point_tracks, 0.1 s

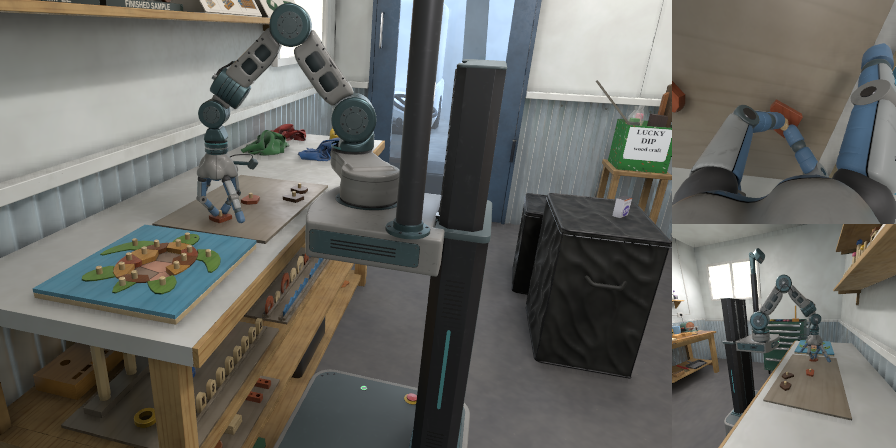R -317 -39 1363, -3 93 36, -78 20 -59, 5, tips 0 -12 155, 118 0 143, 0 13 156, -118 0 144. Base. Camera 1309, 3 -93 -36
0: (216.6, 165.8, 1.320)
1: (223.1, 207.8, 1.371)
2: (214.7, 209.5, 1.356)
3: (0.000, -0.012, 0.155)
4: (0.118, 0.000, 0.143)
5: (0.000, 0.013, 0.156)
6: (-0.118, 0.000, 0.144)
base: (0.000, 0.000, 0.000)

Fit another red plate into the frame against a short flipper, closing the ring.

0: (216.2, 160.8, 1.314)
1: (221.9, 203.3, 1.363)
2: (215.2, 204.6, 1.351)
3: (0.000, 0.005, 0.145)
4: (0.111, 0.000, 0.148)
5: (0.000, -0.013, 0.139)
6: (-0.111, 0.000, 0.149)
